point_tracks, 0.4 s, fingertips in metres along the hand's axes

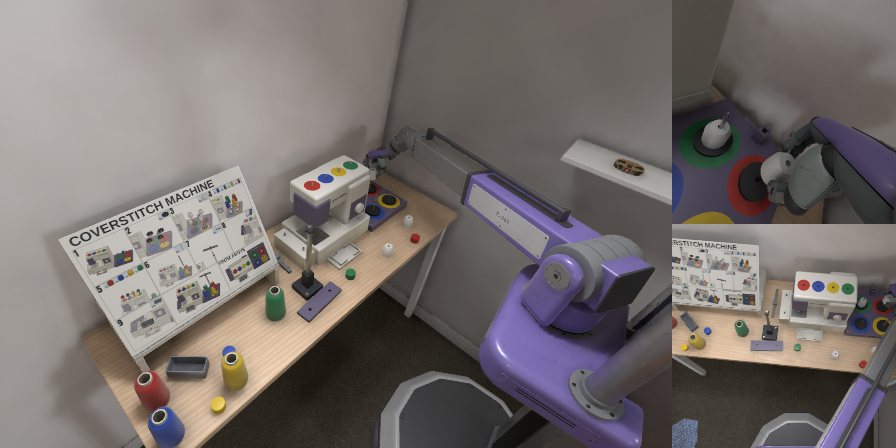R 151 -212 1467, -9 74 67, -81 -44 38, 30, tips 15 24 122, 25 69 123, 6 68 122, -8 29 64, -17 31 56. Base. Camera 921, 8 -74 -66
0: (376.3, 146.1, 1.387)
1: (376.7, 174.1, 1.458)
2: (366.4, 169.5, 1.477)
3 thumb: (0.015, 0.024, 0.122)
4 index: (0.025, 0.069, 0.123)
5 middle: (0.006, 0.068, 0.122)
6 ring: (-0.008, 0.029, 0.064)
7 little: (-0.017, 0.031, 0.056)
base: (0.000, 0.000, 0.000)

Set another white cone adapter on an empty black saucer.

0: (374.1, 157.2, 1.420)
1: (373.0, 183.3, 1.494)
2: (366.0, 180.0, 1.507)
3 thumb: (0.016, 0.032, 0.120)
4 index: (0.024, 0.065, 0.122)
5 middle: (0.006, 0.065, 0.121)
6 ring: (-0.008, 0.029, 0.063)
7 little: (-0.016, 0.031, 0.058)
